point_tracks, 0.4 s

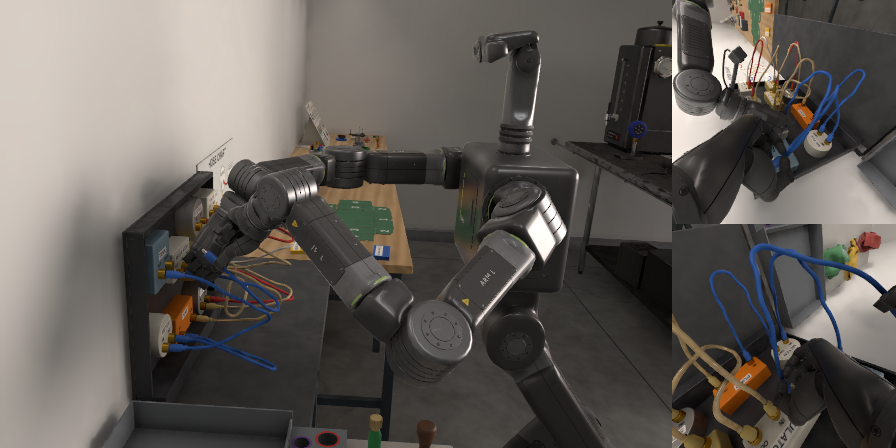R -276 104 1206, -62 54 57, -5 70 -71, 0, tips 19 36 107, 19 55 109, 7 45 63, -10 43 56, -22 41 51. L -207 74 1044, -75 65 12, -3 16 -99, 0, tips 18 -37 106, 19 -55 109, 6 -45 62, -10 -43 56, -22 -42 51. Base. Camera 1513, 4 -95 -29
0: (227.9, 244.1, 1.138)
1: (197.5, 271.7, 1.213)
2: (195.4, 279.3, 1.199)
3: (0.019, 0.036, 0.107)
4: (0.019, 0.055, 0.109)
5: (0.007, 0.045, 0.063)
6: (-0.010, 0.043, 0.056)
7: (-0.022, 0.041, 0.051)
10: (266.2, 220.6, 1.029)
11: (213.5, 267.0, 1.034)
12: (216.1, 264.4, 1.054)
13: (0.018, -0.037, 0.106)
14: (0.019, -0.055, 0.109)
15: (0.006, -0.045, 0.062)
16: (-0.010, -0.043, 0.056)
17: (-0.022, -0.042, 0.051)
base: (0.000, 0.000, 0.000)

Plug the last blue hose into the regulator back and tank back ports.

0: (222.7, 242.9, 1.142)
1: (192.7, 270.1, 1.218)
2: (190.4, 277.8, 1.203)
3: (0.021, 0.058, 0.092)
4: (0.024, 0.035, 0.093)
6: (-0.010, 0.044, 0.056)
7: (-0.021, 0.041, 0.051)
10: (266.8, 220.5, 1.029)
11: (214.0, 266.8, 1.034)
12: (216.6, 264.2, 1.054)
13: (0.018, -0.044, 0.103)
14: (0.020, -0.047, 0.104)
16: (-0.011, -0.043, 0.055)
17: (-0.021, -0.042, 0.051)
